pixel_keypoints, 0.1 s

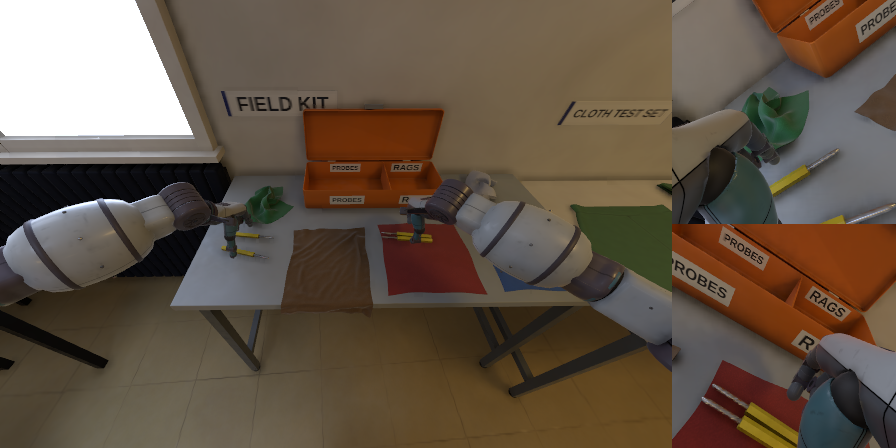R 253 21 806, 0 70 71, 8 -71 70, 39, tips 22 16 148, 23 96 143, 9 54 93. L -305 41 780, 0 71 70, -13 69 -71, 77, tips 21 8 153, 22 -124 155, 8 -54 93. Base. Head 0 45. Camera 1446, 0 -71 -71

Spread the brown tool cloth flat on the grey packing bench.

R583469504574518508573501499t501505491i501498495m500500500 L394477505400534509410505500t500499500i500501500m500500500 B500500500
